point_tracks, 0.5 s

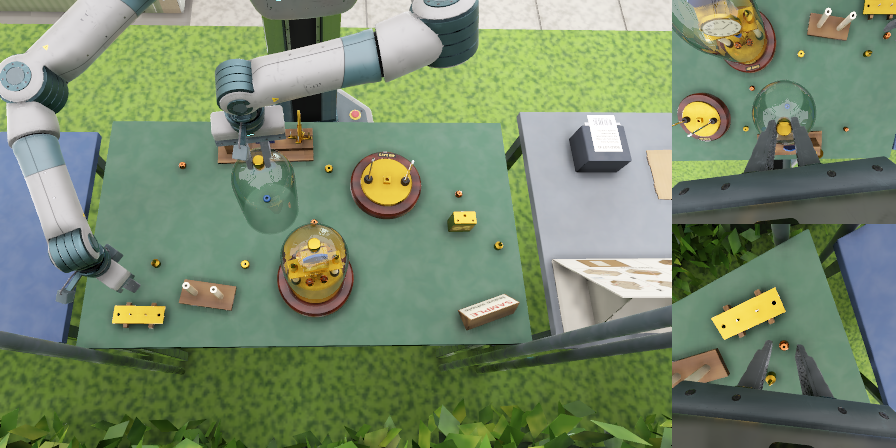R -504 137 1154, -3 34 94, -84 -52 16, 40. L -164 -132 1015, -3 34 94, -99 12 -7, 25. Base. Camera 1189, 3 -34 -94
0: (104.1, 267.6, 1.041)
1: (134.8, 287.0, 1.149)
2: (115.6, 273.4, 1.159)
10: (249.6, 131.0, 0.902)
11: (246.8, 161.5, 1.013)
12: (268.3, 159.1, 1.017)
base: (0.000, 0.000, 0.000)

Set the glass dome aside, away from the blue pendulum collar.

0: (104.1, 267.5, 1.041)
1: (134.8, 286.9, 1.149)
2: (115.6, 273.3, 1.158)
10: (247.7, 103.7, 0.820)
11: (247.4, 140.0, 0.932)
12: (265.6, 138.1, 0.934)
